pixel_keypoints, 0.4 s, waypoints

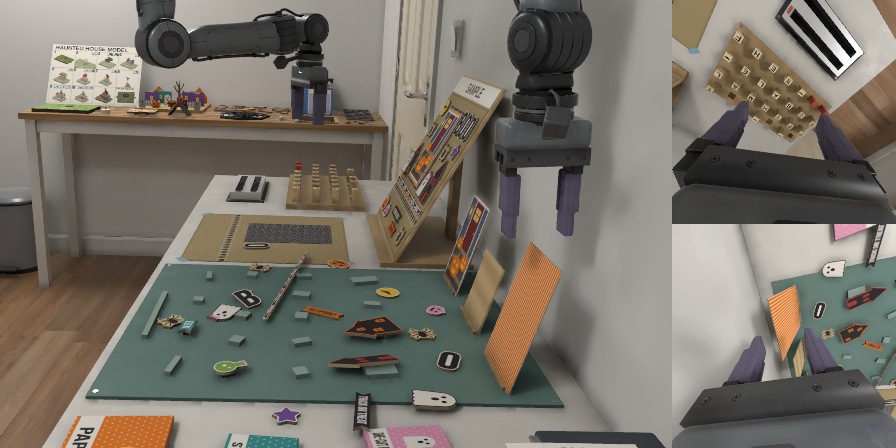R 235 0 783, 3 96 29, -100 3 -3, 55. L -69 -262 1641, -4 96 29, -53 -27 81, 94. Base. Camera 1214, 4 -96 -29

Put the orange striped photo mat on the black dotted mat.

R699394515719541514669544515 L472265500 B500500500
